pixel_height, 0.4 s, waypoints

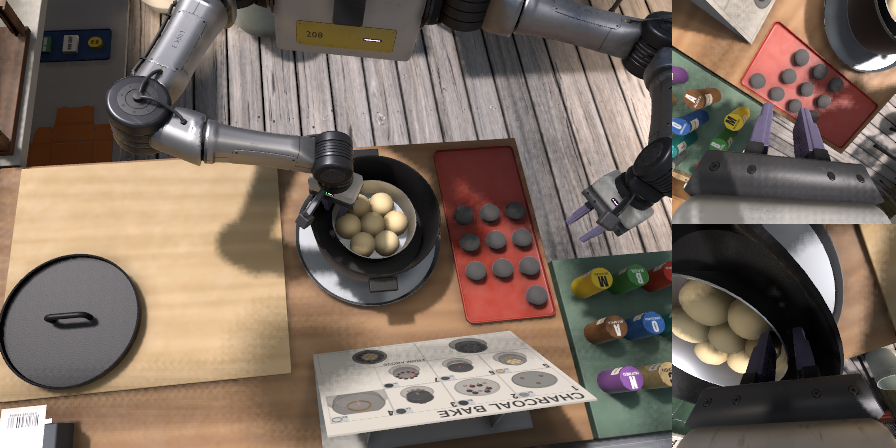R 64 969 431, 12 99 -5, -90 13 41, 24. L 498 832 337, -35 91 -21, -52 0 86, 28. Base. Camera 1075, 6 93 37, 100 -6 0

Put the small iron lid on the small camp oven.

R325187179500502499500 L582225243 B500500500
